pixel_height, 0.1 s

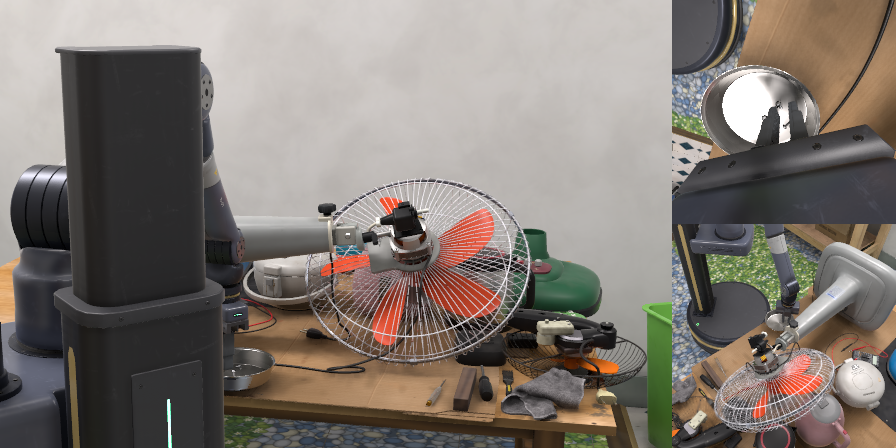R -204 649 1693, 0 100 0, -57 0 82, 16. Camera 683, 0 22 98, 100 -1 0

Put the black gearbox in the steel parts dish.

R223360034500500500506
